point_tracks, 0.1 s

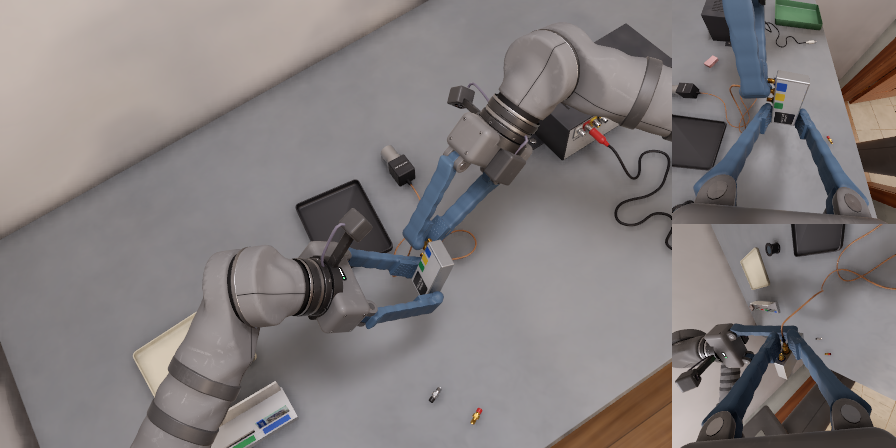R 107 15 905, -52 77 37, 70 14 70, 11. L 103 76 911, 78 4 62, 37 77 -52, 37. Camera 967, -14 -51 -85
0: (479.3, 157.7, 0.860)
1: (413.7, 233.6, 0.894)
2: (429.3, 236.8, 0.916)
10: (343.3, 285.2, 0.837)
11: (427.9, 302.5, 0.897)
12: (408.2, 265.7, 0.926)

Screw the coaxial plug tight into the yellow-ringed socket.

0: (479.4, 157.8, 0.860)
1: (414.7, 233.8, 0.896)
2: (428.2, 236.6, 0.915)
10: (343.3, 285.1, 0.836)
11: (425.0, 297.0, 0.901)
12: (411.0, 270.8, 0.922)
